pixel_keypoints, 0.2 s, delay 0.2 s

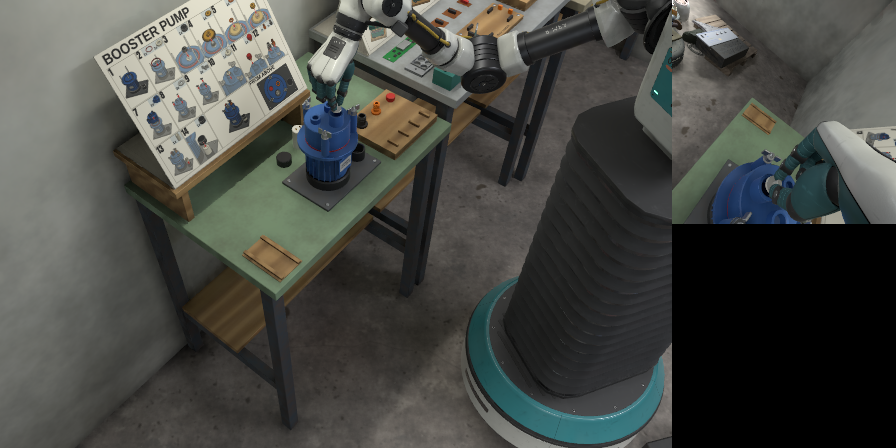R 0 -248 1341, 0 63 77, -62 61 -50, 0, tips 15 36 124, 16 54 126, 6 44 72, -10 40 64, -21 39 57. Base. Camera 1898, 0 -63 -77

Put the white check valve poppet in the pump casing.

R499249503502318503496325503t500502500i500498499m500500500r500500500l500500500 B500500500
